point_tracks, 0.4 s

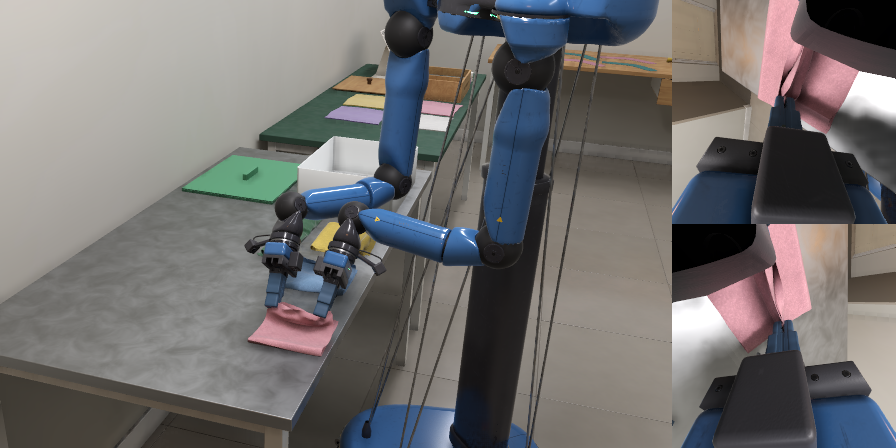R -136 170 1570, -16 92 -35, -28 -38 -88, 3. L -31 187 1539, -33 90 -30, 12 36 93, 3. Base. Camera 1612, 4 -92 -38
0: (282.1, 249.5, 1.612)
1: (274.0, 302.9, 1.580)
2: (270.1, 299.9, 1.560)
10: (338.8, 259.5, 1.576)
11: (321.3, 312.4, 1.550)
12: (319.7, 309.7, 1.529)
base: (0.000, 0.000, 0.000)

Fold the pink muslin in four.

0: (282.1, 252.6, 1.629)
1: (273.8, 305.1, 1.593)
2: (270.7, 302.3, 1.576)
10: (339.1, 262.2, 1.594)
11: (322.0, 314.5, 1.567)
12: (320.6, 311.5, 1.544)
